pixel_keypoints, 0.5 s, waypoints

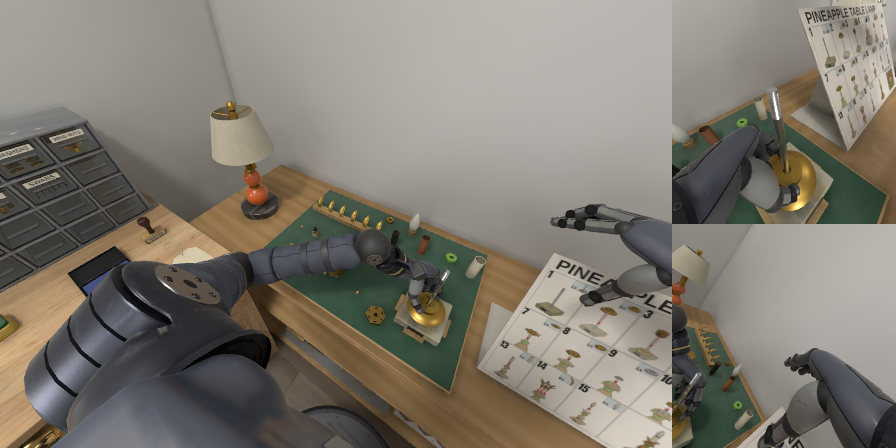R 358 52 353, -5 26 97, -9 -96 25, 96, tips 15 -12 123, 21 106 124, 4 106 125, -13 107 122, -28 104 102. L 220 189 567, 25 91 32, -86 36 -36, 25, tips 15 -20 124, 15 -75 125, 6 -45 63, -10 -43 56, -22 -42 51. Base. Camera 613, 0 -70 -71

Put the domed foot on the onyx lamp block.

R856529500t500500500i500500500m500500500r500500500l500500500 L581556516582628513596612517t500504500i500496501m500500500r500501500l500500500 B500500500
